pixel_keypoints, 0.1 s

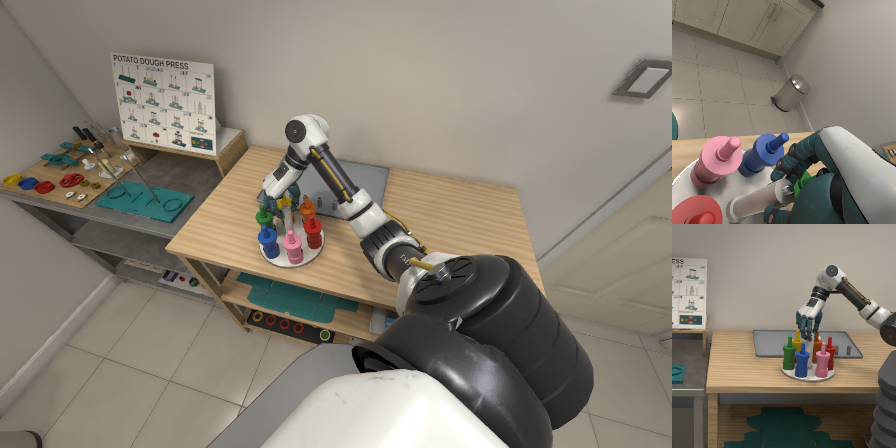R -138 -36 688, -1 64 77, -85 40 -35, 22, tips 15 25 124, 24 61 126, 6 62 125, -10 40 66, -21 39 60. Base. Head -44 50. Camera 648, 1 -64 -77

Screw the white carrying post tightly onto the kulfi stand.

R442428501455476499444482503t500503500i500497500m500498500l501500499 B500500500
